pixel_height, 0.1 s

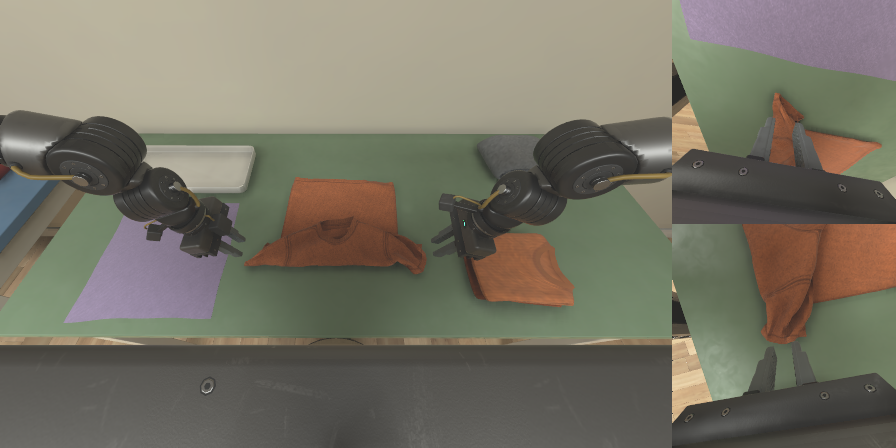R 236 497 258, -30 95 9, 5 -8 100, 22. L -227 497 260, 30 95 7, 1 -7 100, 26. Base. Head 0 57. Camera 586, 0 84 54, 100 0 0

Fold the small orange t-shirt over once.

R431235104492503491500 L244235104493499509500 B500500500 E499500
